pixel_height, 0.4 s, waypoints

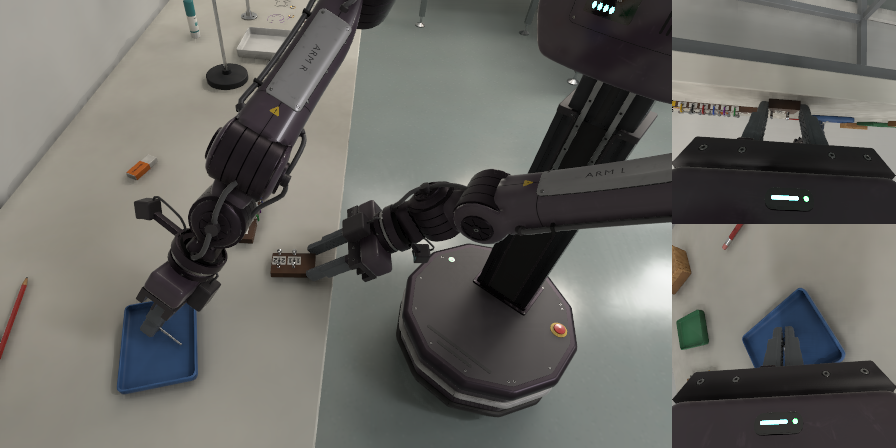R -240 555 296, -55 78 -29, 22 47 86, 2. L -18 565 414, -82 57 0, 0 0 -100, 39. Camera 583, 2 75 66, 100 -2 0

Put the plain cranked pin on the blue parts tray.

R152323028500500500513 L315260018500500500491
